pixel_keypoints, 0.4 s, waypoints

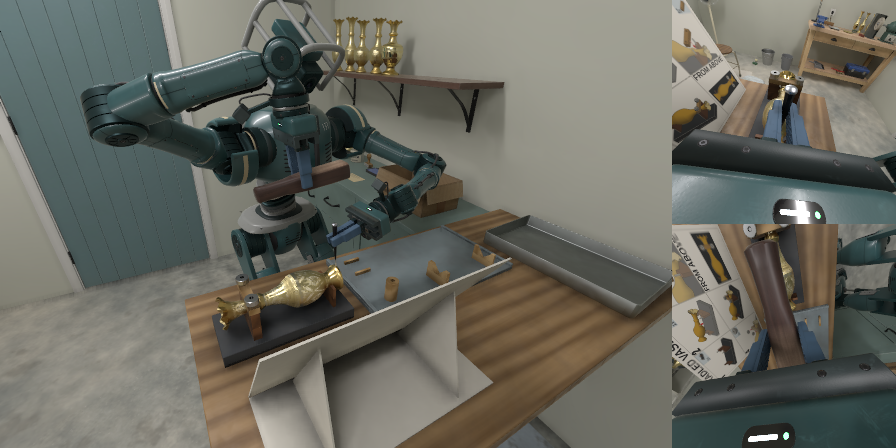R -67 -89 615, 10 87 48, -48 -38 79, 38. L -4 34 713, -82 46 -35, -53 -36 76, 8. Base. Camera 1379, 2 -89 -46

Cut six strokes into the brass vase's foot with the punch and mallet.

R468335473471436501466431453 L540483487497516484502523493 B500500500
